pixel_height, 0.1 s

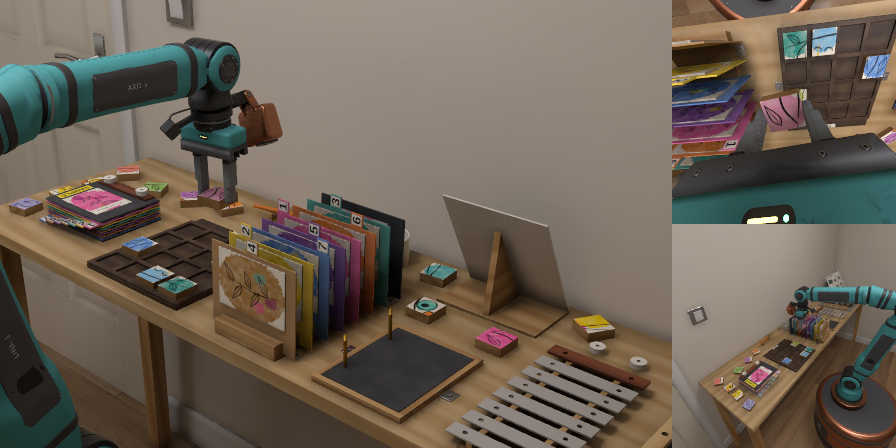R -207 628 1568, 1 100 1, -83 0 56, 49. Camera 817, 0 40 92, 100 0 0

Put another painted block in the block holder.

R201225118499514501490
